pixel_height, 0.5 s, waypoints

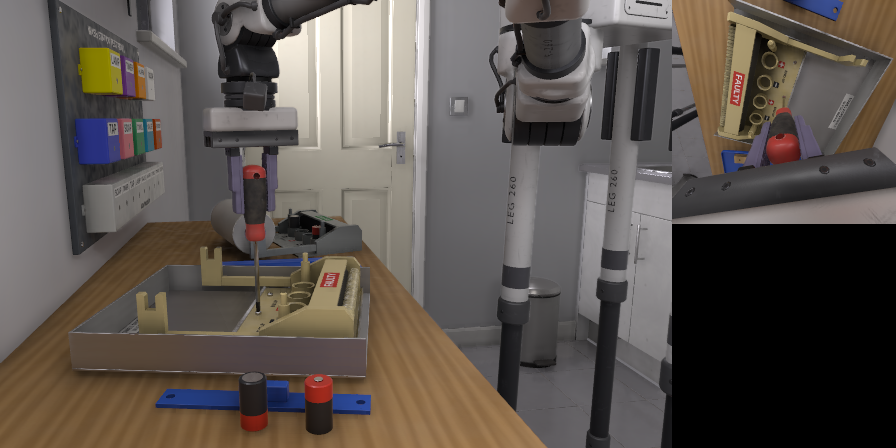R -108 106 711, 0 100 1, -90 1 -44, 31. Base. Camera 278, 0 19 98, 100 1 0

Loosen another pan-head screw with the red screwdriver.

R255195181500617500490
